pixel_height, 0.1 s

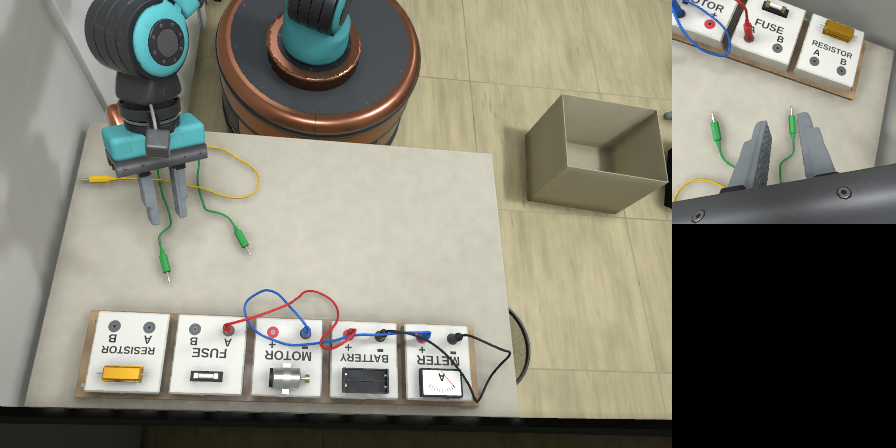R -149 643 261, 5 81 -58, -86 -26 -44, 25. Camera 789, 11 92 36, 99 -12 0

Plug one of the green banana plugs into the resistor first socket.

R150221093514522477500
